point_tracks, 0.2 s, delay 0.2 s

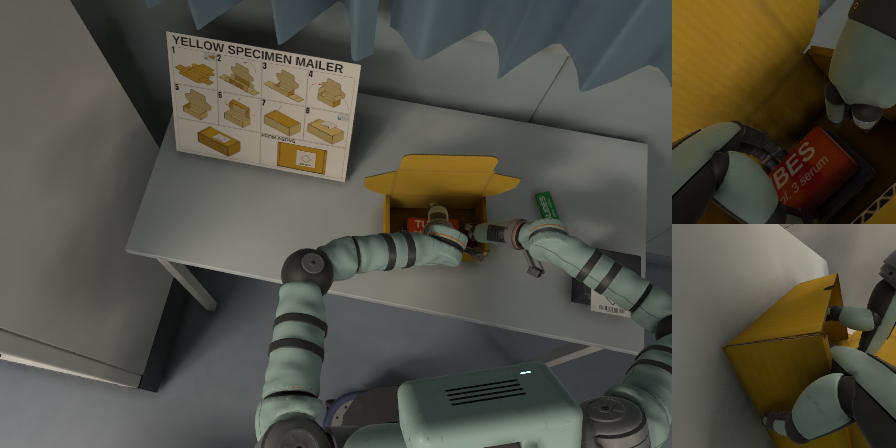R 329 15 1328, 2 -13 99, -100 -8 1, 5, tips 13 30 104, 18 47 105, 4 48 103. L 225 12 1317, 0 34 94, -2 94 -34, 50, tips 13 -8 105, 18 -70 105, 3 -71 105. Base. Camera 2070, 0 -35 -94
0: (491.3, 237.4, 1.209)
1: (483.7, 229.8, 1.328)
2: (472.8, 228.9, 1.328)
3: (0.013, 0.030, 0.104)
4: (0.018, 0.047, 0.105)
5: (0.004, 0.048, 0.103)
10: (443.0, 208.9, 1.205)
11: (434.2, 242.6, 1.305)
12: (433.2, 213.9, 1.329)
13: (0.013, -0.008, 0.105)
14: (0.018, -0.070, 0.105)
15: (0.003, -0.071, 0.105)
base: (0.000, 0.000, 0.000)

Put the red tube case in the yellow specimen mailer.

0: (491.3, 237.3, 1.209)
1: (482.6, 229.6, 1.328)
2: (473.9, 228.9, 1.328)
3: (0.016, 0.042, 0.100)
4: (0.017, 0.042, 0.103)
5: (0.004, 0.043, 0.101)
10: (442.3, 208.8, 1.205)
11: (433.5, 242.5, 1.306)
12: (432.5, 213.9, 1.329)
13: (0.013, -0.009, 0.104)
15: (0.003, -0.070, 0.105)
